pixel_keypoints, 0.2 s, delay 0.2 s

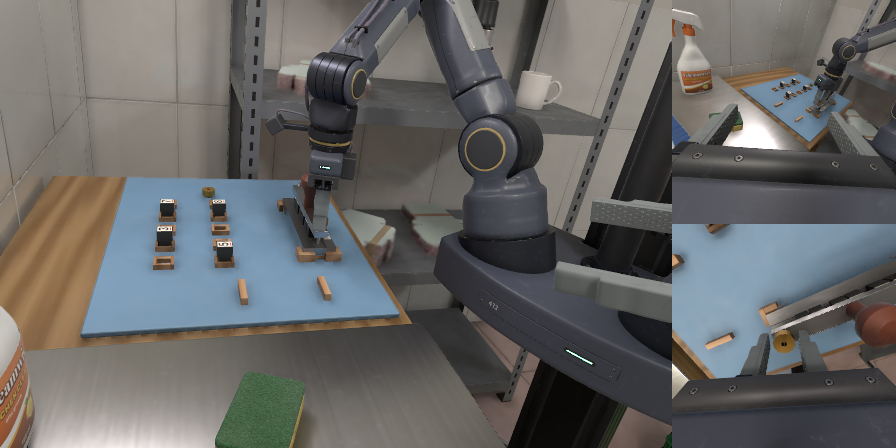R -25 -10 814, -12 90 42, 6 -41 91, 34. L 202 14 391, -81 -17 57, 58 -42 70, 110. Base. Camera 416, 12 -90 -42

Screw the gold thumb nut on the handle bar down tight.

R492385500482497508485482492 L903578500 B500500500
